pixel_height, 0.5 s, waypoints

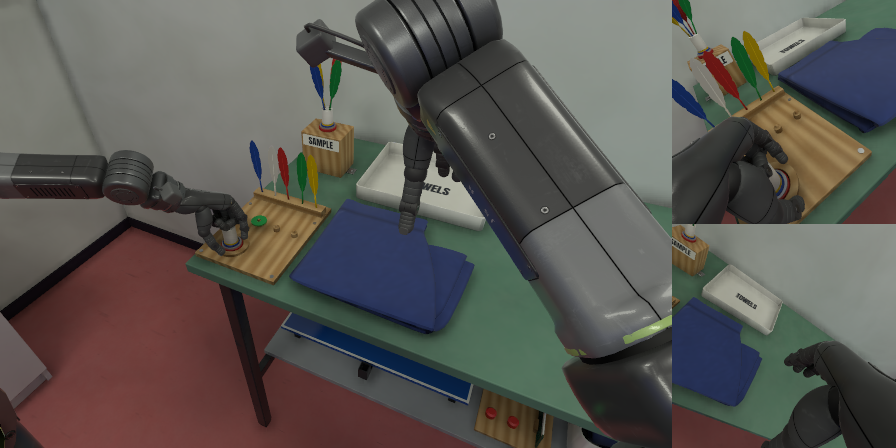R 100 276 378, 0 100 0, 54 0 84, 96, tips 15 -12 123, 21 106 124, 4 106 125, -13 107 122, -28 104 102. L -212 559 615, 28 95 -17, -67 6 -74, 25, tips 15 -19 124, 15 -74 126, 6 -44 74, -10 -40 65, -22 -39 59. Base. Camera 608, -1 64 76, 100 1 0

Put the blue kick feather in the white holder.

R429193332500500500500 L231245037498500501499t500500500i500500499m500500500r500500500l501500499 B500500500
